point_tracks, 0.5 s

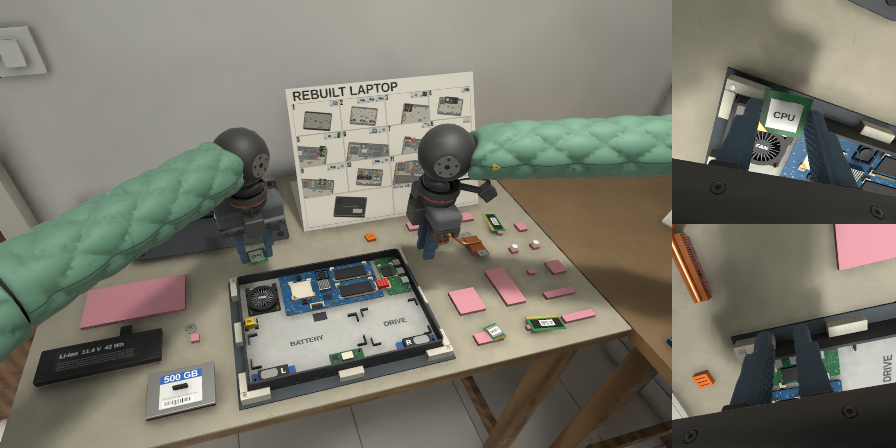R 169 45 798, -1 75 66, 25 65 -72, 18. L -148 53 785, -1 74 67, 93 -24 28, 36. Camera 635, 1 -75 -66
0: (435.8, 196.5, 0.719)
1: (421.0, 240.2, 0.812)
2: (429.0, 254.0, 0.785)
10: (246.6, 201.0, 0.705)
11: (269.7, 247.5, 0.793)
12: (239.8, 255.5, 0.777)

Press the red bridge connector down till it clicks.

0: (485.0, 177.6, 0.765)
1: (465.6, 221.0, 0.858)
2: (474.9, 233.4, 0.831)
10: (294.5, 225.9, 0.686)
11: (311.4, 272.9, 0.770)
12: (285.1, 278.1, 0.761)
